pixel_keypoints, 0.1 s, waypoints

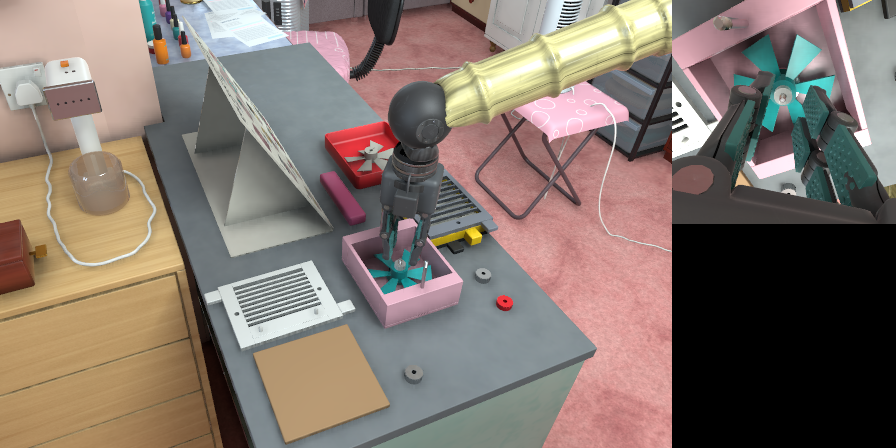R 106 32 914, -3 76 65, 96 21 -21, 28. Base. Camera 705, 2 -76 -65

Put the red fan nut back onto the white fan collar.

R582418482558509484588519484 B501500500
